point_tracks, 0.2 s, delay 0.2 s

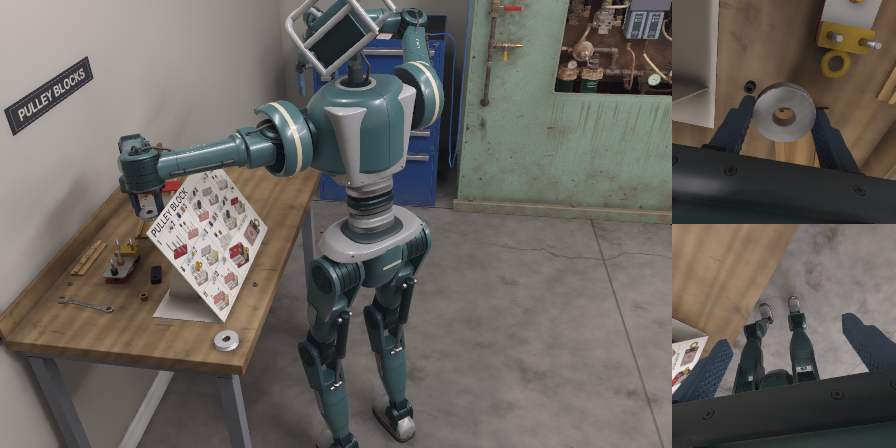R -54 -427 1883, 4 83 56, 81 -35 46, 110. L -531 -34 1723, 4 83 56, -99 -5 14, 57. Base. Camera 1042, -4 -83 -56
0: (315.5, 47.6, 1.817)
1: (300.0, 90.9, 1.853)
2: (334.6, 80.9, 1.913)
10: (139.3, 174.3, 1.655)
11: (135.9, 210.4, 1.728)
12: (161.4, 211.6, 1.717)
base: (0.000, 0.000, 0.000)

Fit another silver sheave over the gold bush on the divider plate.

0: (315.5, 47.7, 1.817)
1: (300.0, 91.0, 1.853)
2: (334.6, 80.9, 1.914)
10: (110.4, 191.0, 1.588)
11: (108.0, 229.9, 1.652)
12: (133.7, 227.4, 1.658)
